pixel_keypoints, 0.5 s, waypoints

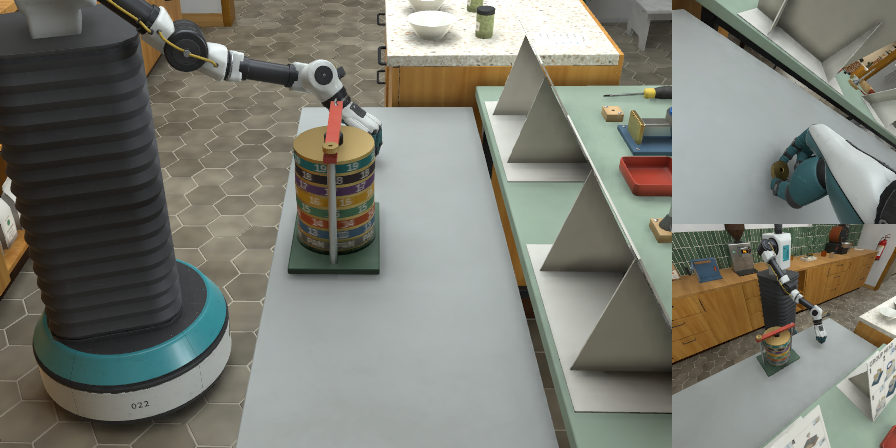R 71 -167 1869, 3 85 53, 96 13 -26, 12, tips 15 27 124, 15 64 125, 7 44 67, -10 41 59, -21 40 54. Base. Camera 878, -2 -84 -54

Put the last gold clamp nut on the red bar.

R526287468522358468530359471t502521493i503480493m500501496r500502497l500502497 B500500500
